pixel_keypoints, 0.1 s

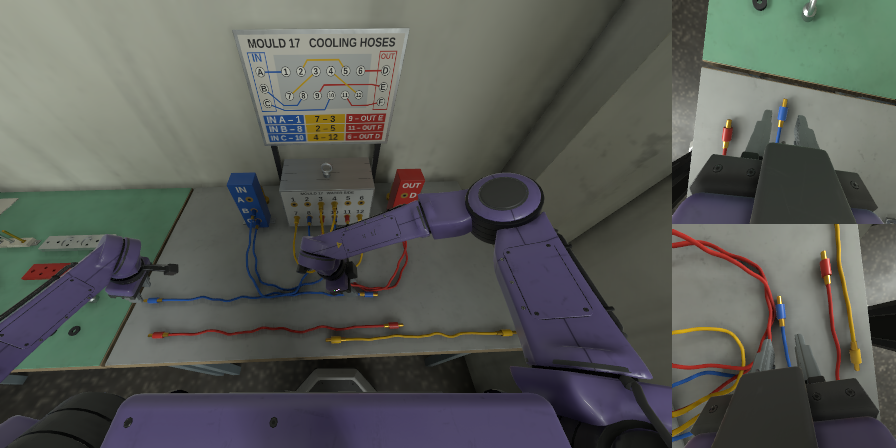R 43 178 637, 39 56 73, 3 79 -62, 31. L -545 188 623, -38 59 71, -5 -78 62, 34. Base. Head 0 52. Camera 1538, 0 -62 -79

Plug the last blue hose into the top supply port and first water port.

R497566500 L299577530314589526306617527 B500500500 E501499
